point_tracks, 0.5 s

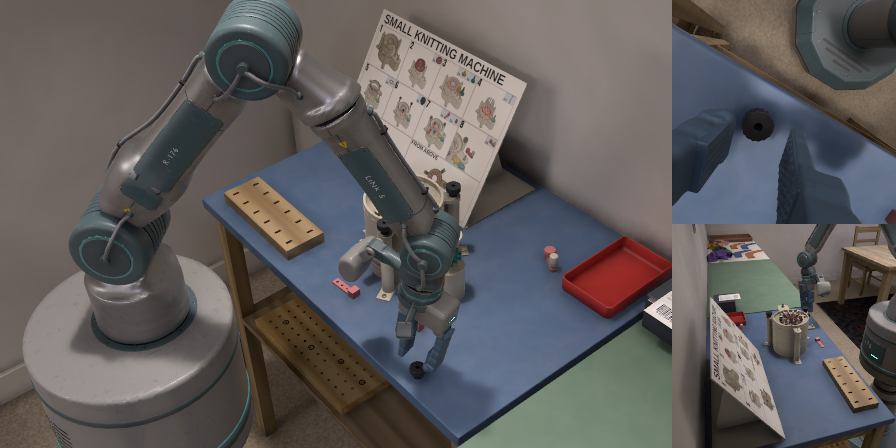R 118 199 1488, -6 69 72, -78 -49 40, 36. Base. Camera 1160, -8 -77 -63
0: (417.8, 299.6, 1.402)
1: (422.4, 355.9, 1.477)
2: (394.4, 337.2, 1.499)
base: (0.000, 0.000, 0.000)

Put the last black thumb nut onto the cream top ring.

0: (417.9, 310.7, 1.416)
1: (422.8, 366.6, 1.490)
2: (394.4, 348.6, 1.512)
